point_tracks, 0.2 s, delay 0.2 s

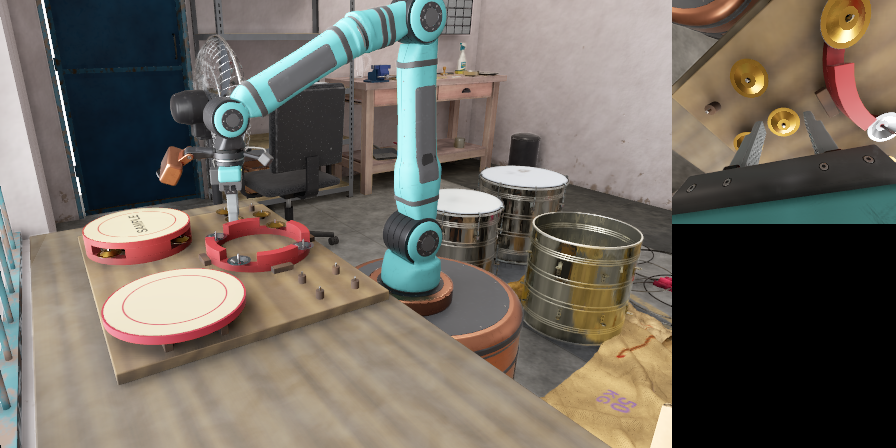R -239 -23 1149, 0 94 35, 16 35 -92, 54. Camera 424, 0 -94 -35
0: (229.0, 163.1, 1.106)
1: (233.6, 208.2, 1.183)
2: (232.5, 218.6, 1.114)

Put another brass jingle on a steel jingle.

0: (229.4, 166.0, 1.109)
1: (233.9, 210.8, 1.185)
2: (232.9, 221.4, 1.117)
